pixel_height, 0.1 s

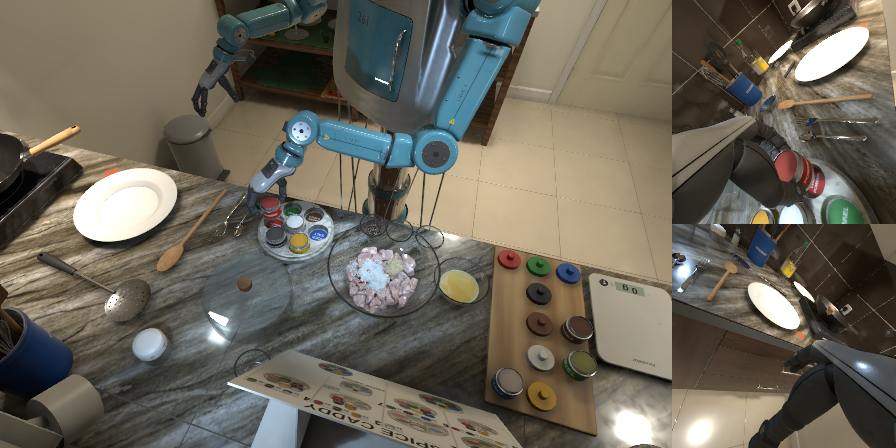R -372 693 1041, 0 100 0, -79 0 -61, 96, tips 15 -12 123, 21 106 124, 4 106 125. L -168 703 635, 0 100 0, 83 0 55, 43, tips 16 -18 124, 24 -76 125, 6 -76 125. Base. Camera 796, -1 78 63, 100 1 0

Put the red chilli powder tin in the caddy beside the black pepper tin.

R218105103 L270204088500500500485t501485497i499507499m500508498 B500500500
